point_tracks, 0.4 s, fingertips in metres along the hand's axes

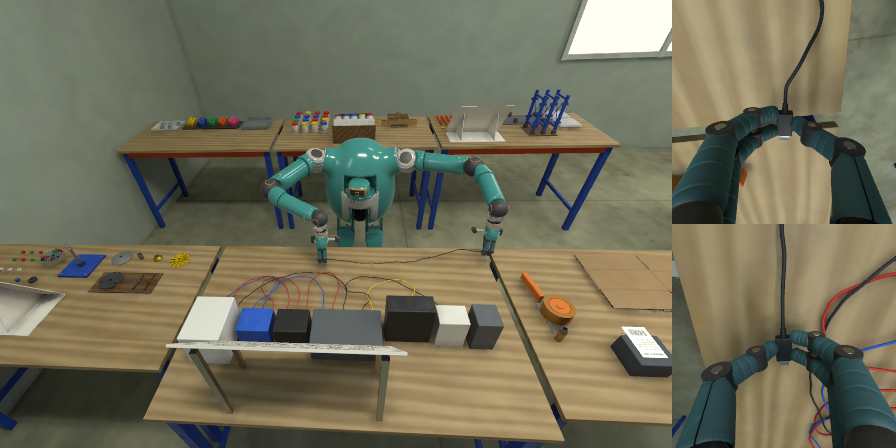R -64 161 1494, 2 79 62, 7 61 -79, 11, tips 0 -15 143, 12 14 146, -12 13 146. L 680 121 1444, 6 78 62, 23 -61 75, 12, tips 0 16 145, 12 -14 146, -12 -13 146. Base. Camera 1966, -4 -78 -63
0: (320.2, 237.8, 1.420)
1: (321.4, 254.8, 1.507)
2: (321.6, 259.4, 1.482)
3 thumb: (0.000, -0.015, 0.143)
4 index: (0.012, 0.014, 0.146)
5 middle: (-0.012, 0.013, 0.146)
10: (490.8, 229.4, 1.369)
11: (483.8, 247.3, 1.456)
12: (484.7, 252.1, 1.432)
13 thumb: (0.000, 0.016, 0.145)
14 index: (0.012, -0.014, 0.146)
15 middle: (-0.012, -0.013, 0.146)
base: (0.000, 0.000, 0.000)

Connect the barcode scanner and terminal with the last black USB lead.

0: (320.7, 231.1, 1.410)
1: (321.4, 249.6, 1.491)
2: (322.7, 252.4, 1.476)
3 thumb: (0.000, 0.018, 0.122)
4 index: (0.012, -0.015, 0.131)
5 middle: (-0.012, -0.016, 0.130)
10: (481.3, 228.8, 1.373)
11: (475.9, 247.8, 1.454)
12: (475.0, 250.6, 1.440)
13 thumb: (0.000, -0.005, 0.135)
14 index: (0.012, 0.001, 0.140)
15 middle: (-0.012, 0.003, 0.139)
